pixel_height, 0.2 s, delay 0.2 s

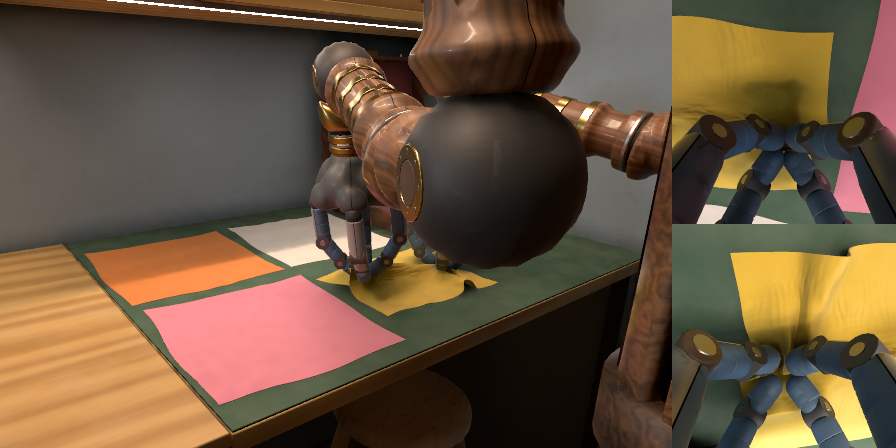R 189 309 855, -5 99 -11, -98 -2 20, 15, tips 0 -18 174, 15 0 173, 0 16 173, -16 1 173. L 52 286 756, 15 98 12, -11 14 -98, 8, tips 0 15 176, 13 1 176, 0 -13 176, -13 -1 176. Base. Camera 324, 1 28 96, 100 -3 0

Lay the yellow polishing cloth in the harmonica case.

R443261013500500500496t500501500i498500500m500498499r503500499 L363266038500500500492t500499499i497499499m500503499r503501499 B500500500
